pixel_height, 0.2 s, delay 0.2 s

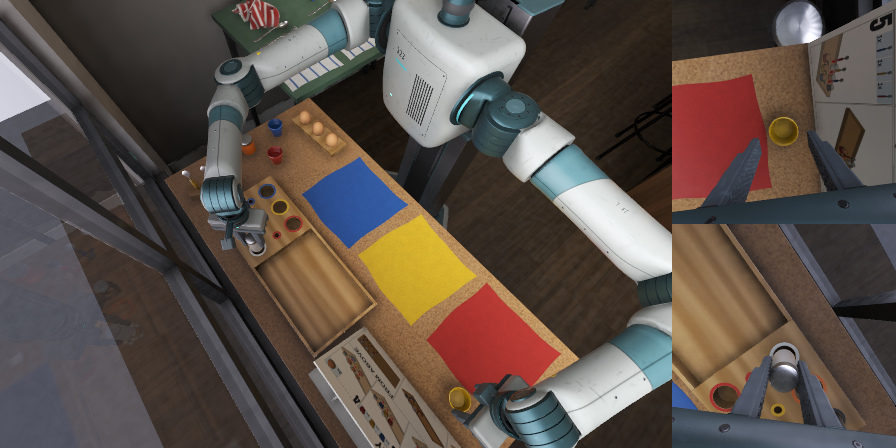R -238 809 325, 0 100 0, -100 0 10, 35. L 292 784 -68, 0 100 0, -77 0 -63, 66. Base. Camera 892, 0 91 42, 100 1 0

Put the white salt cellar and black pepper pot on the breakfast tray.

R252240079500500500496 L469402108500500500500 B500500500
